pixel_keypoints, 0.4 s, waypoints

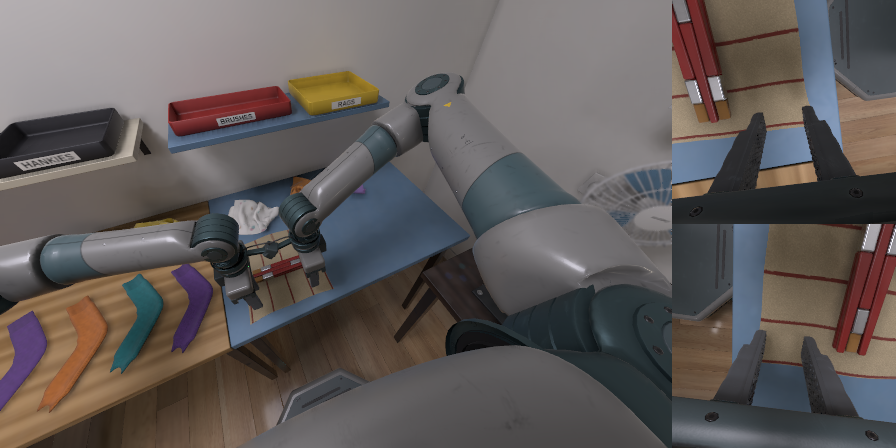R -70 149 648, 0 64 77, -39 -70 59, 39. L -215 193 601, 0 65 76, 39 70 -60, 41. Base. Head -23 49. Camera 649, 0 -65 -76

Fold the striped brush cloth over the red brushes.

R474559556480602550475577547 L416590575430634566425605562 B500500500
